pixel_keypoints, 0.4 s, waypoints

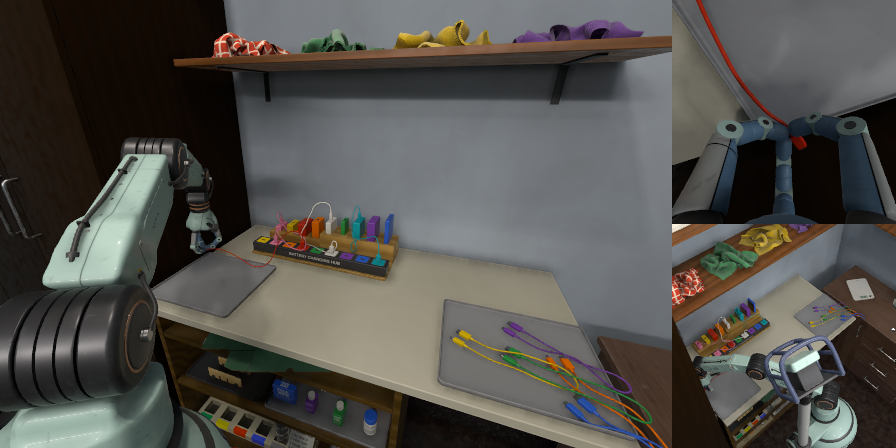R -450 90 1048, -5 91 41, -95 8 -30, 3, tips 0 -3 132, 12 7 132, -10 6 131. Base. Camera 551, 0 -92 -40

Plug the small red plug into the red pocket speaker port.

R365488498372536497367536500t500504497i495497497m502499499 B500500500
